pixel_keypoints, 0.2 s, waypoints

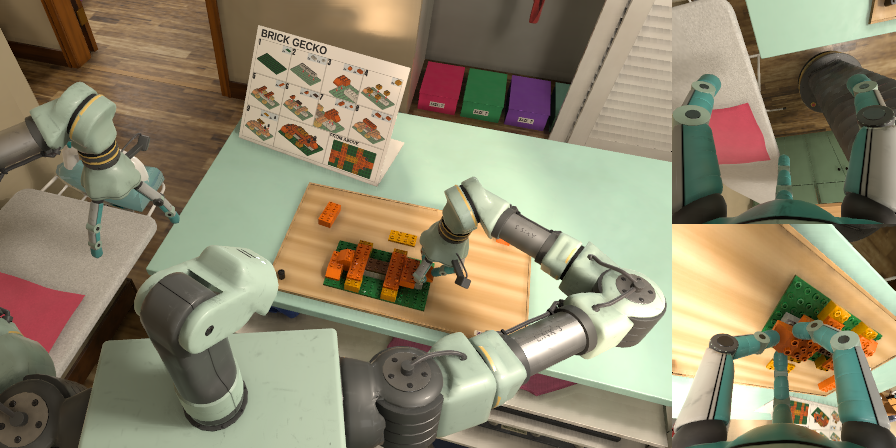R 193 96 1102, -16 55 82, -95 -31 3, 23, tips 0 -14 142, 21 7 145, -21 7 145. L -381 -9 967, -2 65 76, 100 -4 6, 142, tips 0 82 147, 71 -41 147, -71 -41 147. Base. Camera 970, 2 -65 -76

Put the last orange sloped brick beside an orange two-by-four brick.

R606528511594575510581569510t500501499i485497494m514497495 L273420500338488500248494500
